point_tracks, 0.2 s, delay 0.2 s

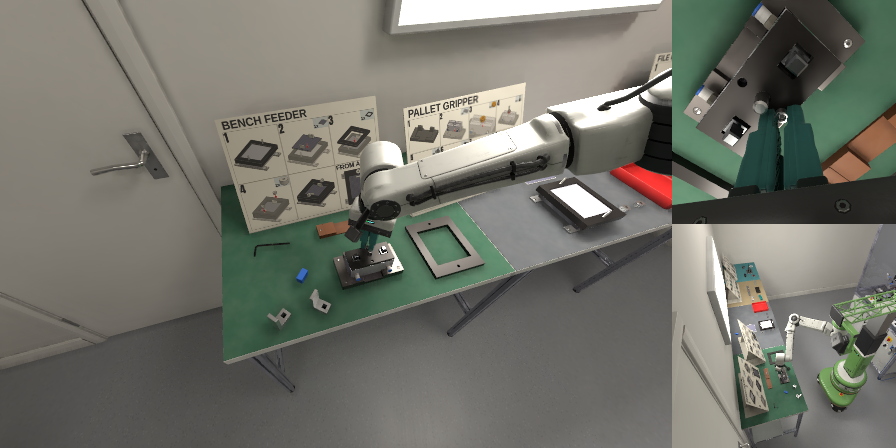R 79 46 612, 0 64 77, -93 -29 24, 9. Base. Head -22 50. Camera 573, 0 -64 -77
0: (373.4, 208.3, 0.520)
1: (373.1, 243.8, 0.609)
2: (361.9, 240.2, 0.616)
base: (0.000, 0.000, 0.000)
head: (-0.377, 0.881)

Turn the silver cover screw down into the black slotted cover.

0: (374.3, 208.3, 0.520)
1: (376.2, 246.0, 0.605)
2: (360.4, 238.0, 0.620)
head: (-0.379, 0.879)
